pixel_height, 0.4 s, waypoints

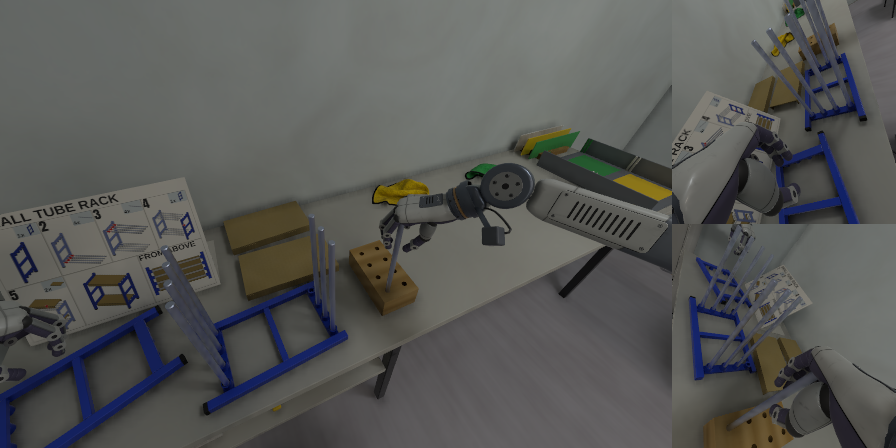R 130 406 398, -20 97 11, -94 -22 26, 22, tips 15 28 124, 24 65 125, 6 65 125, -10 40 66, -21 39 60. L -455 426 174, 0 100 0, -56 0 -83, 30, tips 16 -24 124, 24 -70 126, 6 -70 125, -10 -40 66, -21 -39 60. Base. Camera 632, 0 66 75, 100 0 0

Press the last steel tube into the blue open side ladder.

R397244223499499500488t500504500i500492500m500492500r500499499l500500500 L034358205500500500500t500500500m500499500l500500500 B500500500
